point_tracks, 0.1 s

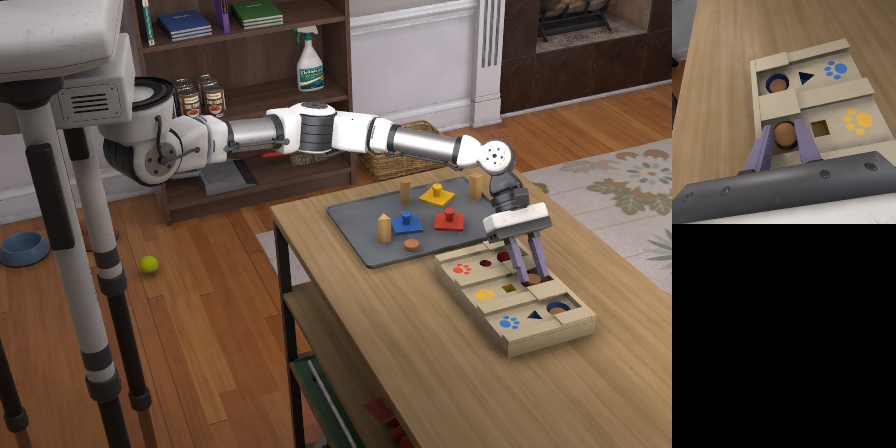R 359 90 1570, 26 95 -14, -94 22 -28, 29. Base. Camera 966, -4 -85 -53
0: (512.4, 209.9, 1.587)
1: (543.5, 269.3, 1.577)
2: (519.9, 275.6, 1.563)
base: (0.000, 0.000, 0.000)

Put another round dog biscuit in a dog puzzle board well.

0: (512.2, 211.0, 1.588)
1: (546.9, 269.4, 1.580)
2: (516.2, 277.7, 1.562)
